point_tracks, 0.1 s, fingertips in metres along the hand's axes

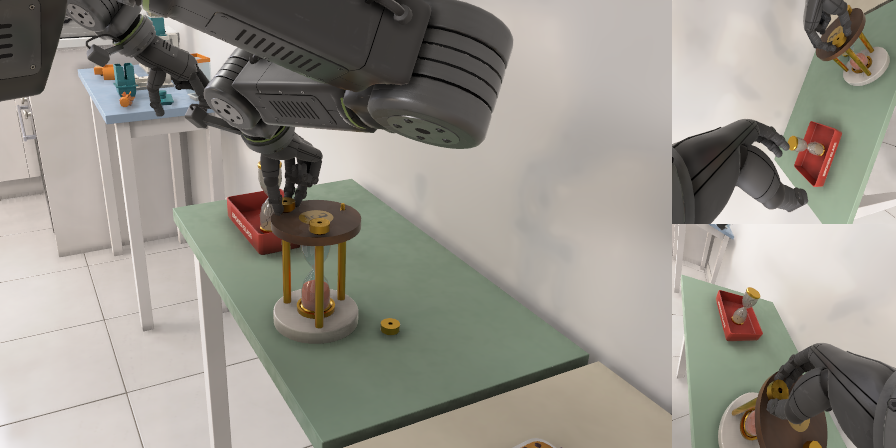R -67 -30 906, -1 90 43, 48 -37 80, 20, tips 13 23 105, 20 56 105, 5 55 105, -8 36 47, -18 35 43. L -241 -178 1054, -4 73 69, -100 3 -9, 50, tips 13 -7 105, 20 -71 106, 5 -70 105, -8 -34 56, -18 -32 50. Base. Camera 533, 1 -91 -42
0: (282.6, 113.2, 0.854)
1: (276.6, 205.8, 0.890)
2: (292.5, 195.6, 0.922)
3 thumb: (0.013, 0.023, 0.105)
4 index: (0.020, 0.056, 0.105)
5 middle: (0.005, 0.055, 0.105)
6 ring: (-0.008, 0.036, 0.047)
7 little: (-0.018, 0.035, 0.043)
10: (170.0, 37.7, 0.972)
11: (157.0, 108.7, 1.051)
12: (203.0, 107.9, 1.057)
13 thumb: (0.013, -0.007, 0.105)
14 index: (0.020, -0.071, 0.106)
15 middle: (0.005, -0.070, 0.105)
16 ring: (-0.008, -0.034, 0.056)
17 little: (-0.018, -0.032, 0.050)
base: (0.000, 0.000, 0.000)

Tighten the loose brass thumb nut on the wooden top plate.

0: (282.2, 112.7, 0.855)
1: (279.4, 203.4, 0.896)
2: (289.4, 197.0, 0.916)
3 thumb: (0.014, 0.031, 0.103)
4 index: (0.019, 0.052, 0.104)
5 middle: (0.005, 0.052, 0.104)
6 ring: (-0.008, 0.035, 0.047)
7 little: (-0.018, 0.034, 0.044)
10: (170.0, 37.8, 0.972)
11: (156.9, 108.7, 1.051)
12: (203.0, 107.9, 1.057)
13 thumb: (0.013, -0.008, 0.105)
14 index: (0.020, -0.070, 0.105)
